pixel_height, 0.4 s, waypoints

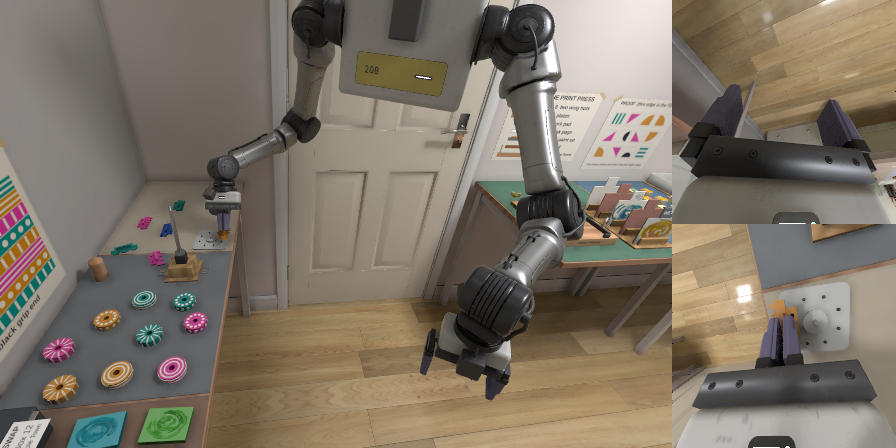R -293 594 831, 6 86 -50, -99 0 -12, 4. L 241 495 319, 0 100 0, 93 0 -37, 94. Base. Camera 645, 4 56 83, 100 -8 0

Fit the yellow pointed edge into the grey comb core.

R223226047500500500496 L456372150
